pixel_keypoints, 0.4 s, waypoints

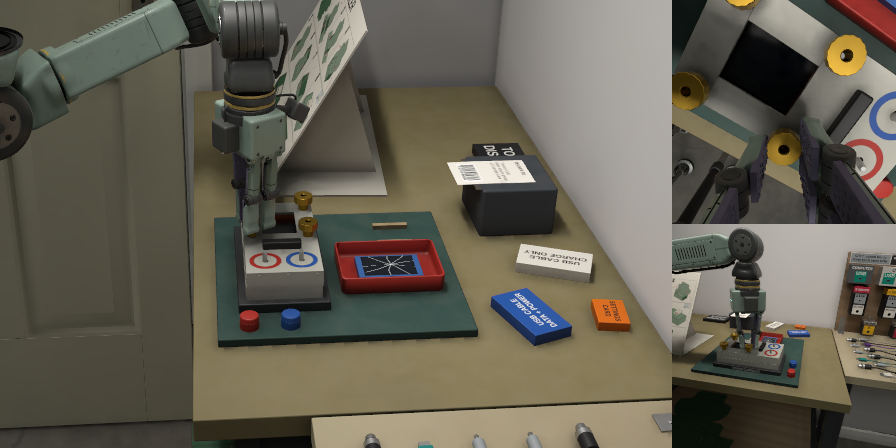R -109 -15 1447, -2 88 47, 61 38 -69, 22. Camera 767, 2 -88 -47

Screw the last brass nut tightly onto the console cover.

R414356501418479496412488505
